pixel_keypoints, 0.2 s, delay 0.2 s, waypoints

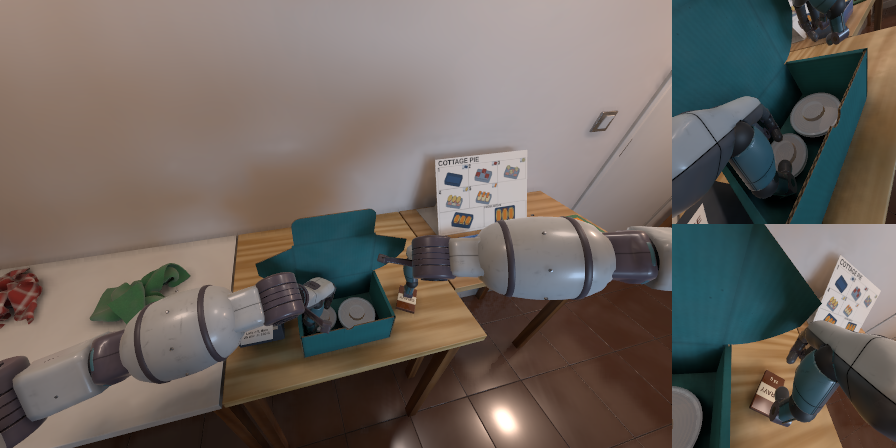R 215 167 740, 0 77 63, 34 -60 73, 29, tips 24 24 133, 24 92 135, 9 55 93. L -41 256 705, 1 78 63, -40 58 -71, 23, tips 24 -28 134, 26 -86 135, 8 -56 79. Base. Head -7 39. Camera 681, 0 -78 -63

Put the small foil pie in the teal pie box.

R580541499571595495573573503t500500500i500499500m500499499 L482595499482642503487627495m500501500 B500500500 E499500
